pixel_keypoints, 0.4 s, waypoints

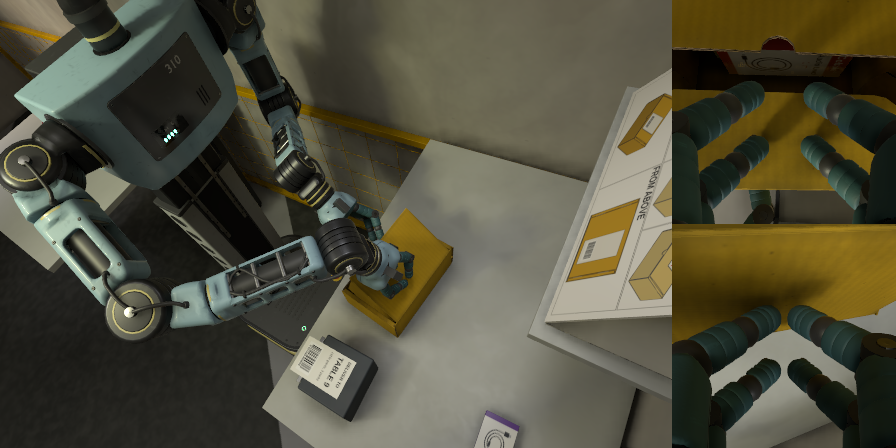R 121 99 766, 52 29 81, 47 -88 1, 3, tips 19 -9 131, 19 10 131, -19 10 131, -19 -10 131. L 74 39 843, 72 66 20, 59 -74 32, 21, tips 18 19 131, 19 -19 131, -19 -17 130, -19 19 131. Base. Camera 854, -22 -52 -82

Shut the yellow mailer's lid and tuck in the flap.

R528555526553583523559565523t501499500i500500500m500500499r500500500 L493478531538519531526543530t500500500i500499500m500497502r500500500 B500500500
